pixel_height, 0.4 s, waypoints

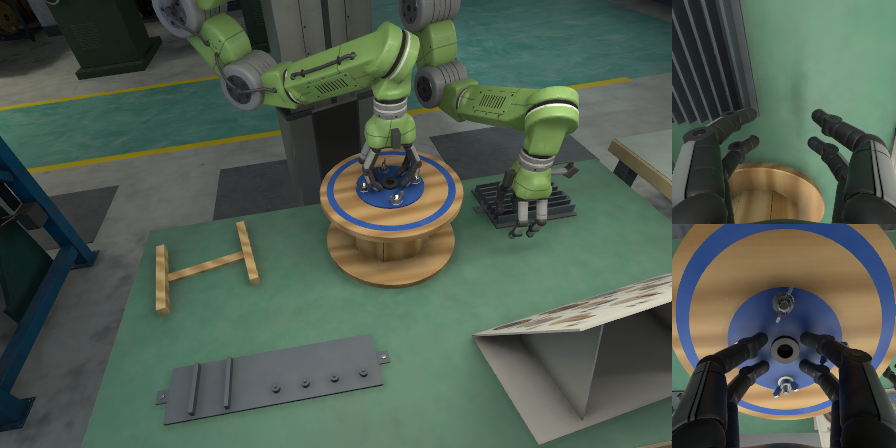R 68 479 635, 0 100 0, 99 0 14, 35, tips 19 -25 147, 18 26 147, -18 26 147, -18 -26 147. L 339 591 602, -1 100 1, 4 1 -100, 60, tips 18 38 146, 18 -38 146, -18 -38 147, -18 38 147. Base. Camera 660, -6 68 73, 100 9 0

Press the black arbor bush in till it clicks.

R388179178500500500493t500503500i500496500m500496500r500504500 L514219069500500500501t500500501i500500500 B500500500
